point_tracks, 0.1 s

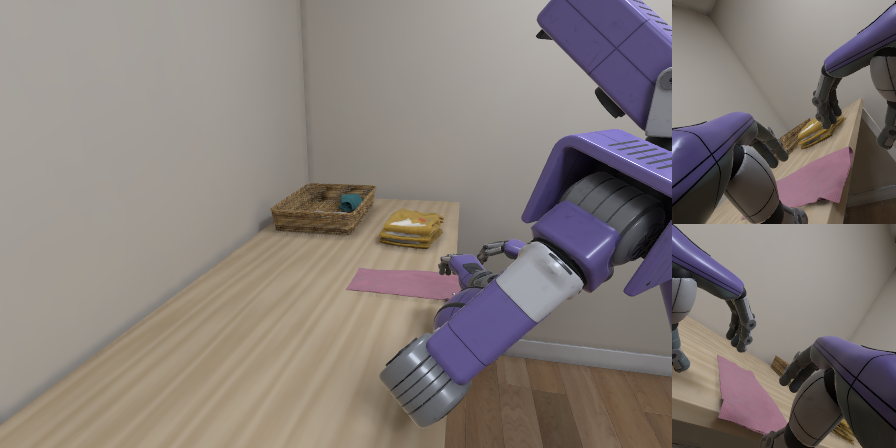R 375 121 1081, -50 59 63, -60 -76 25, 58, tips 15 10 125, 21 83 126, 4 83 126, -13 83 122. L 281 141 1026, -11 51 85, 16 85 -50, 58, tips 15 -10 124, 21 -83 125, 4 -83 125, -13 -84 122. Base. Camera 1333, -3 -95 -30
0: (528.3, 245.3, 1.005)
1: (501.1, 285.9, 1.071)
2: (479.2, 260.4, 1.090)
3: (0.015, 0.010, 0.125)
4: (0.021, 0.083, 0.126)
5: (0.004, 0.083, 0.126)
6: (-0.013, 0.083, 0.122)
10: (476.8, 261.4, 0.924)
11: (462.2, 300.3, 1.007)
12: (452.3, 268.9, 1.046)
13: (0.015, -0.010, 0.124)
14: (0.021, -0.083, 0.125)
15: (0.004, -0.083, 0.125)
16: (-0.013, -0.084, 0.122)
base: (0.000, 0.000, 0.000)

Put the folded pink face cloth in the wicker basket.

0: (528.5, 245.2, 1.005)
1: (501.3, 285.9, 1.071)
2: (479.3, 260.4, 1.090)
10: (476.7, 261.4, 0.924)
11: (462.2, 300.4, 1.007)
12: (452.2, 269.0, 1.046)
base: (0.002, -0.027, 0.046)
